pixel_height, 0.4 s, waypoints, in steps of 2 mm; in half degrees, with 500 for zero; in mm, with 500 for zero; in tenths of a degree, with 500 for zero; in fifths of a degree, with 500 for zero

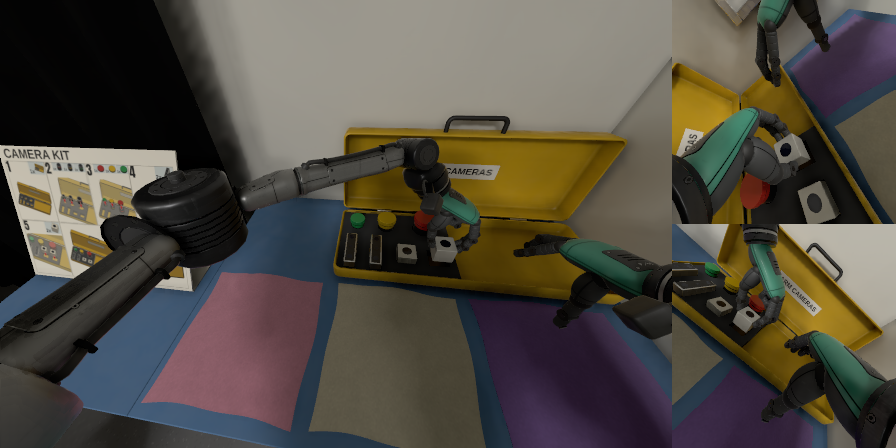R 331 340 204, -2 98 21, -2 -21 98, 96, tips 15 -12 123, 21 106 124, 4 106 125, -13 107 122, -28 104 102. L 225 369 321, 0 100 0, -99 0 13, 36, tips 15 -20 124, 24 -71 125, 7 -71 125, -10 -43 56, -22 -42 51. Base. Head 8 30. Camera 1208, -2 69 73, 100 3 0

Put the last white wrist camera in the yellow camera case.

R540282434t500500500i500500500r500500500 L445244417500500500486t502477495i498513497m499512496r500500500l500500500 B500500500 E500500
